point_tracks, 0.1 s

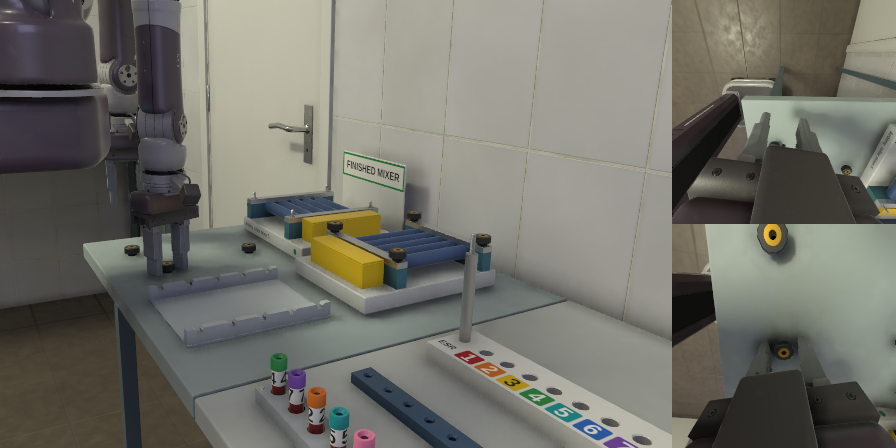R -273 64 1004, -3 97 26, 63 -18 76, 39. L -391 -51 1163, -3 97 25, 93 -7 36, 39. Base. Camera 339, 3 -97 -25
0: (163.4, 190.1, 0.973)
1: (151.2, 267.0, 0.981)
2: (181.6, 258.5, 1.026)
10: (123.0, 131.7, 1.133)
11: (143.1, 195.1, 1.174)
12: (110.1, 196.7, 1.152)
base: (0.000, 0.000, 0.000)

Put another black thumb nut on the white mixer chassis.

0: (163.3, 190.6, 0.972)
1: (151.3, 267.5, 0.981)
2: (181.7, 258.9, 1.026)
10: (122.9, 131.7, 1.133)
11: (143.0, 195.1, 1.173)
12: (110.0, 196.7, 1.152)
